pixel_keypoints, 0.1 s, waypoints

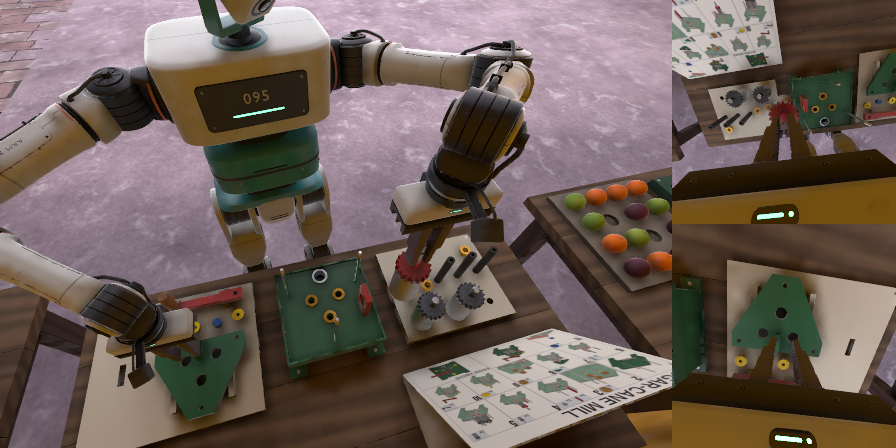R -322 275 642, -2 59 81, -97 20 -16, 28. L 140 53 508, -2 58 81, -97 20 -16, 16. Base. Camera 760, 2 -59 -81

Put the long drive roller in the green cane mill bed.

R325666499362683500338692500 L549482460532550470543547465 B500500500
